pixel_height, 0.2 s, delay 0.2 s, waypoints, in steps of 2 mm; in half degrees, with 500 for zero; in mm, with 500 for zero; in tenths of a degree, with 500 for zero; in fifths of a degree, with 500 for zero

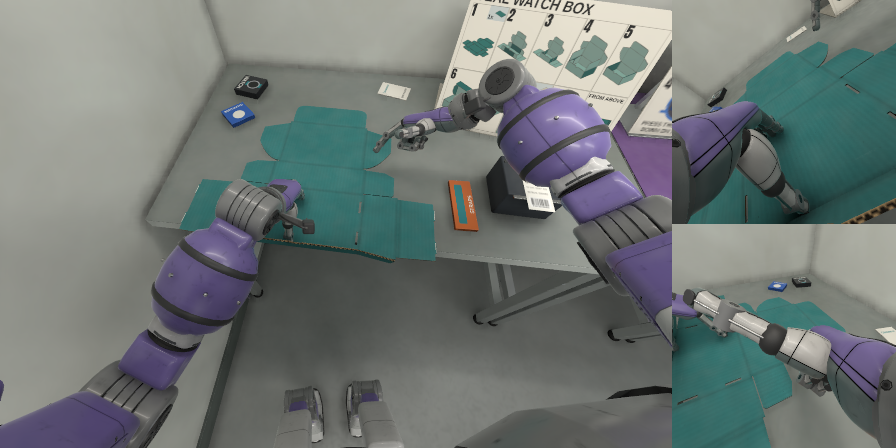R 142 455 415, -31 87 -38, -64 11 76, 41, tips 123 19 41, 29 110 121, 5 40 64, -10 37 59. L -92 523 317, 1 100 2, -12 2 -99, 96, tips 16 8 123, 21 -104 125, 4 -107 125, -13 -107 121. Base. Head -6 60. Camera 1389, 0 87 50, 100 0 0

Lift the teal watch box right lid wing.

R400162467500499500500t500500500i500501500m500500500r500500500 L292221432499500500500t500499500i500498500m500502500r500500500 B500500500 E499499
